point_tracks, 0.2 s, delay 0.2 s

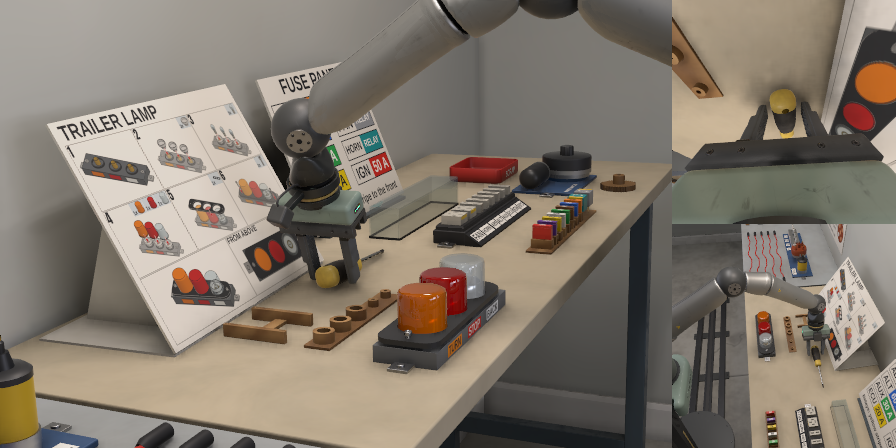R -3 65 1494, 19 84 51, -90 -7 43, 48. Camera 425, -4 -97 -23
0: (316.0, 196.1, 1.432)
1: (355.2, 272.1, 1.479)
2: (311.0, 267.8, 1.508)

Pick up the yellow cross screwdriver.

0: (316.3, 198.1, 1.434)
1: (342.4, 272.6, 1.490)
2: (324.3, 270.8, 1.502)
